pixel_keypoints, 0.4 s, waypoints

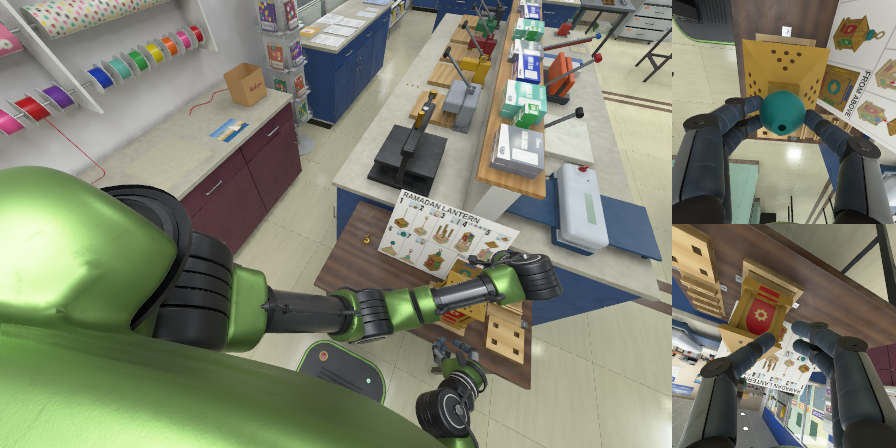R 322 341 649, 22 -7 97, -96 16 23, 17, tips 0 -18 146, 12 16 147, -12 17 147. L 429 179 678, 3 57 82, 44 -75 50, 40, tips 0 28 145, 12 -29 146, -12 -28 146. Base. Camera 934, 0 -55 -83

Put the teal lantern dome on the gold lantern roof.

R626723500621678499604679502t500500500i500500500m500500500 L663568524642582515639601527t500479493i500519495m500517495 B500500500
